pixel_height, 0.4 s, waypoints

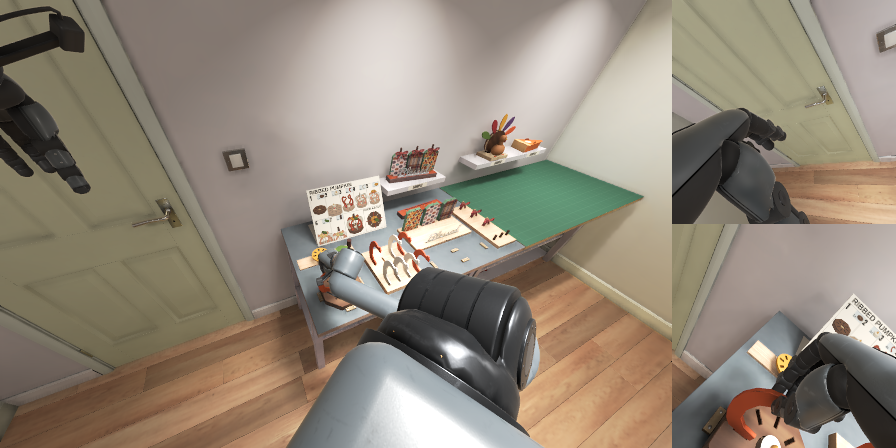R -32 667 507, -3 99 10, -45 -11 89, 0, tips 17 40 123, 24 56 125, 6 55 125, -14 43 56. L -390 153 295, 0 100 0, 81 0 -59, 96, tips 17 13 122, 29 -106 123, 6 -107 125, -18 -107 121. Camera 814, 0 65 76, 100 0 0

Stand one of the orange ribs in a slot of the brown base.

R327272145498501499500t506537479i498479490m500480488r500500500 L068170661500499500500
